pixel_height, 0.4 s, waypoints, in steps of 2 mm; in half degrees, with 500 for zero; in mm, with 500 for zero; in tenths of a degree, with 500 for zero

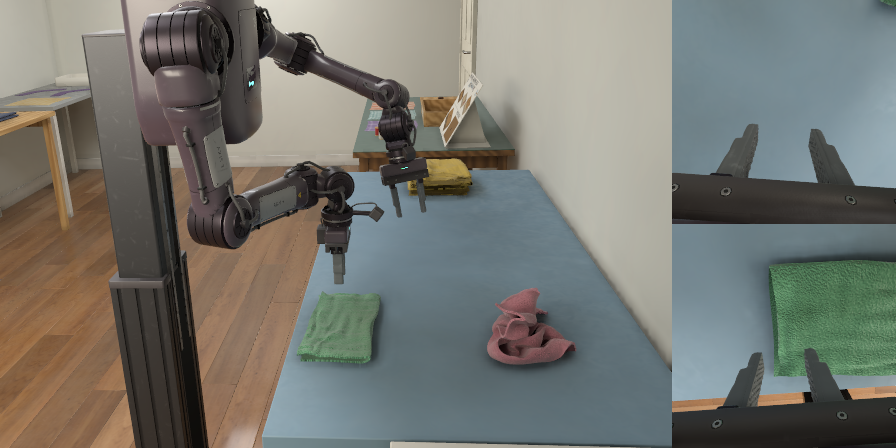R -15 601 1370, 0 100 0, -9 0 -100, 40. L 165 525 1574, 16 97 -19, -98 14 -10, 50. Base. Camera 1446, -1 33 94, 100 4 0

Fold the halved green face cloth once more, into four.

R341292399491500493500 L411209460 B500500500
